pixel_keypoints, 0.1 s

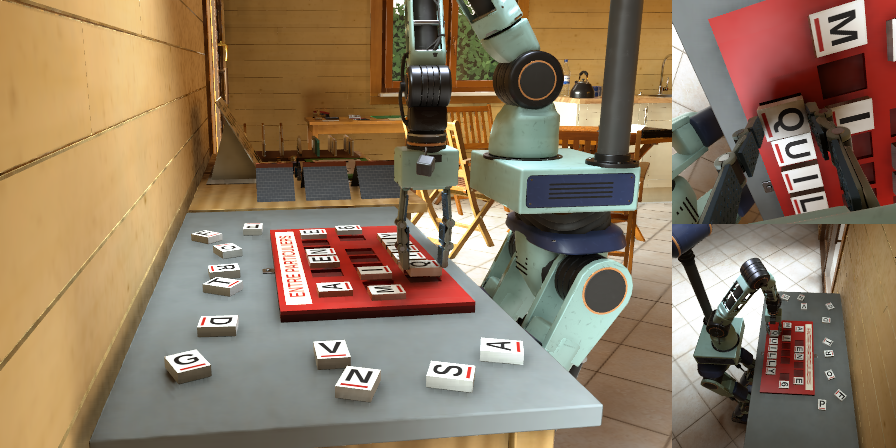R 149 52 1119, 1 97 24, -99 4 -12, 53. Base. Camera 359, 0 -97 -23

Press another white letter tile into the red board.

R587450501604552501567555502 B500500500
